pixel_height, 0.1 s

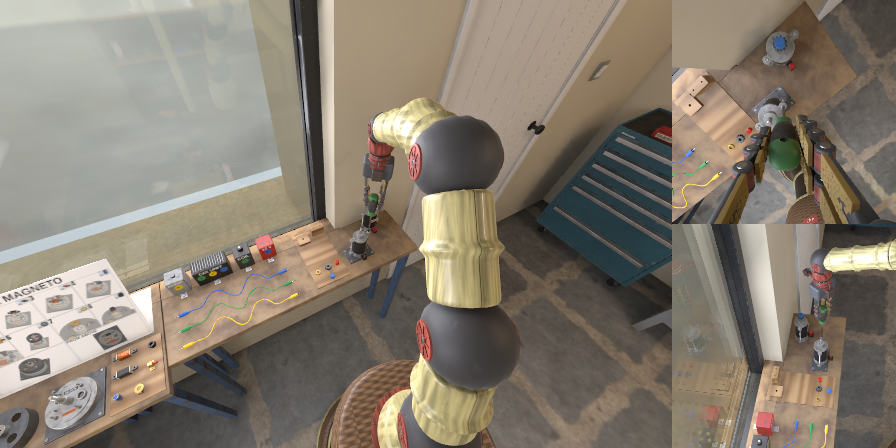R 132 658 663, 1 100 -1, 98 -1 -18, 31. Camera 952, 0 76 65, 100 0 0

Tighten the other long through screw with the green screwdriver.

R372202287500528500487
